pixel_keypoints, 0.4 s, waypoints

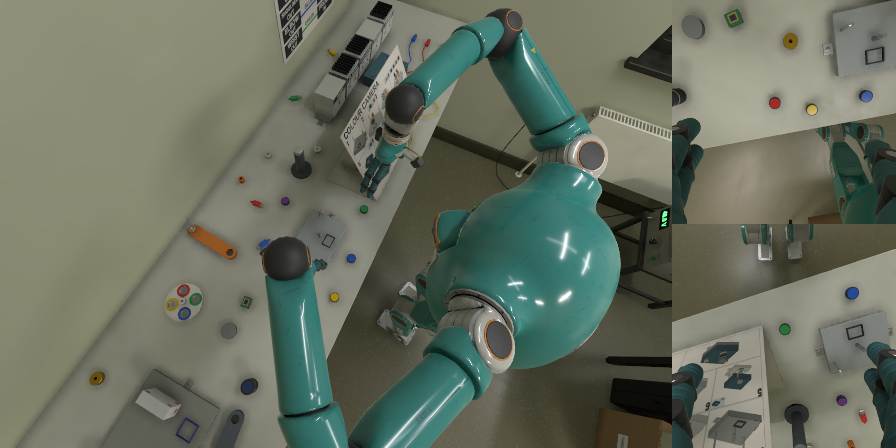R 126 -135 802, -1 39 92, -66 69 -30, 126, tips 0 -75 146, 12 74 147, -12 74 147. L -78 146 688, -1 39 92, 66 -69 30, 126, tips 0 75 145, 12 -74 147, -12 -74 147. Base. Camera 969, 2 -39 -92

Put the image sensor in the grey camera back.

R556378498564395498530449498 L458578499485561498442632501t500494500i500506500m500506500
